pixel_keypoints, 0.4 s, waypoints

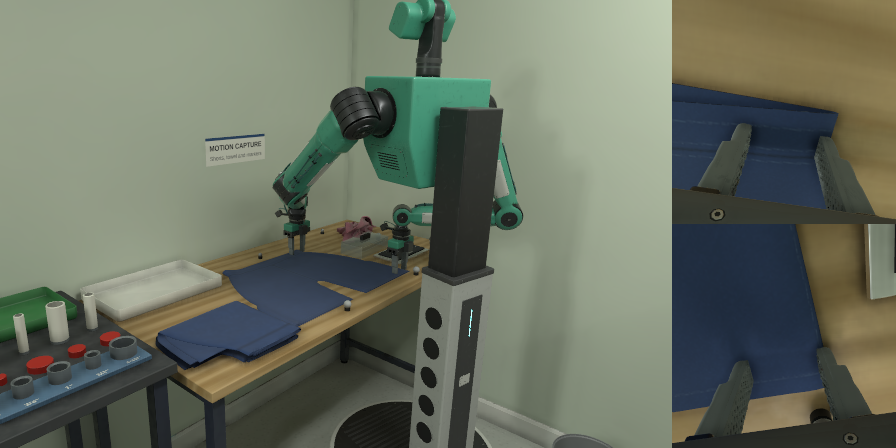R 240 168 1936, -1 96 27, 64 -20 74, 51. L -161 108 2106, -3 96 28, 64 -20 74, 51. Base. Camera 702, 3 -96 -27

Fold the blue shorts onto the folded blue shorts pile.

R564521501558569503566563499 L460498500465536498455541502 B500500500
